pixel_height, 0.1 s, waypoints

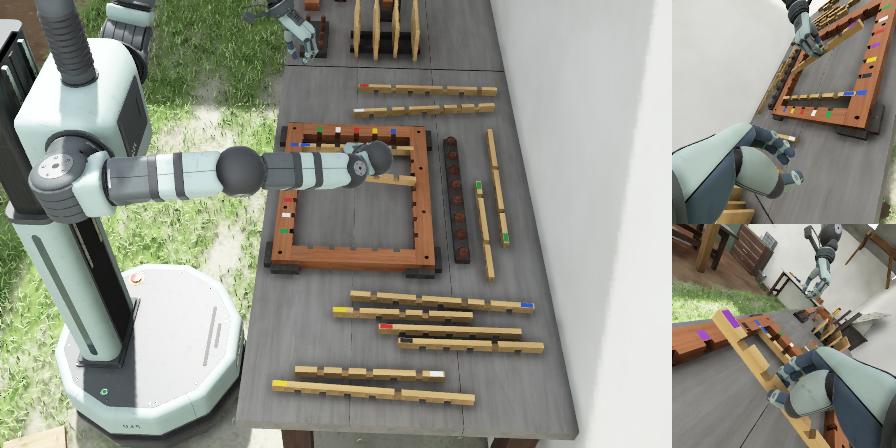R 31 1087 1087, -17 98 12, -10 -14 98, 7, tips 13 31 104, 19 51 105, 5 49 105, -9 36 47. L -82 1009 1416, 0 100 1, -89 0 45, 17, tips 12 -25 104, 20 -54 105, 6 -54 105, -8 -34 55. Base. Camera 1160, 1 76 65, 100 -1 0

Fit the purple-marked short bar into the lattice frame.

R346174068500500500493t501519492i499492497m500489494r500499501 L299057151500499500501t500499500i500501500m500500500r500500499 B501500500
